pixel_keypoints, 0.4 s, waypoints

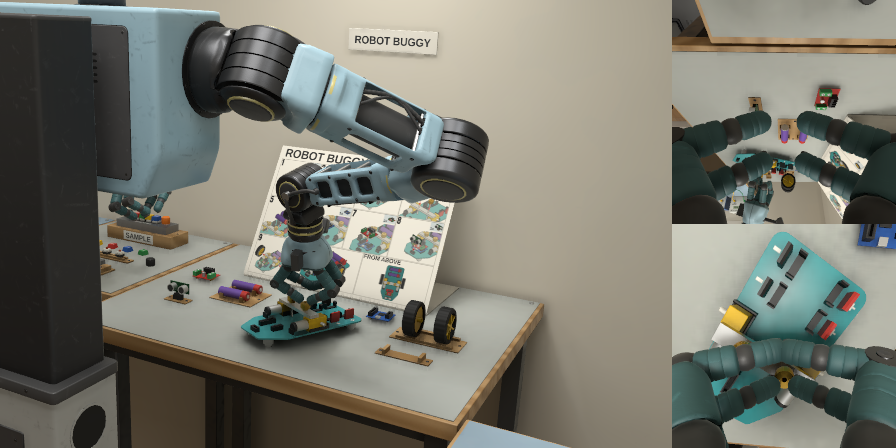R -46 136 1344, 3 89 46, 94 13 -32, 0, tips 19 -5 104, 19 4 103, -19 11 109, -19 -11 109. L -381 -8 1547, 32 94 6, 45 -21 87, 16, tips 19 16 109, 19 -16 109, -19 -16 109, -19 16 109. Base. Camera 534, 4 -97 -25

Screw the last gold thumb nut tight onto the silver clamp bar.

R469529501467615501480619500t500494503i500506504m500494497r500505497 L293409500320490502306496498t500501500i500500500m500499500r500501500 B500500500
